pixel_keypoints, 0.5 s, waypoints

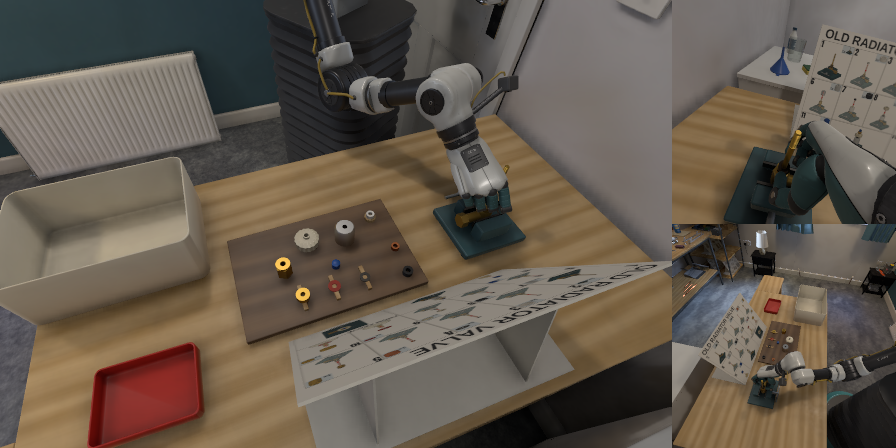R 298 -45 660, 43 51 75, 20 75 -63, 16, tips 18 25 106, 17 68 107, 7 44 74, -10 40 66, -21 39 59. Base. Camera 584, -1 -61 -79

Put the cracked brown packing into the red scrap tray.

R647406504650459499657473508t500505500i501490500m500500499r500500499l500500500 B500500500
